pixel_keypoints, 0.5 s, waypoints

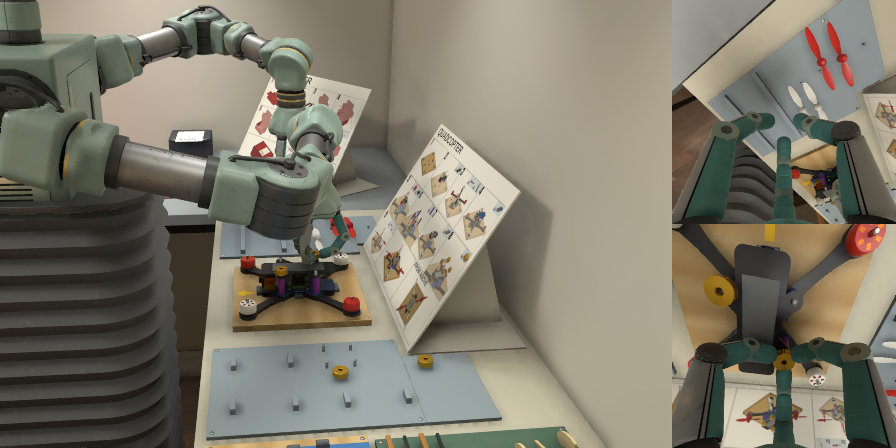R -40 63 1245, -2 93 37, 28 -35 89, 17, tips 0 -17 131, 15 8 131, -14 8 131. L -94 -106 1465, -1 93 37, 100 -1 7, 25, tips 0 21 147, 18 -10 147, -18 -10 146. Base. Camera 572, 2 -93 -37

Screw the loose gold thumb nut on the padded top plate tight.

R478458500473554502481546497t500499500i500501500m500501500 L455343500467425500443425500t500500500i500500499m500500500 B500500500
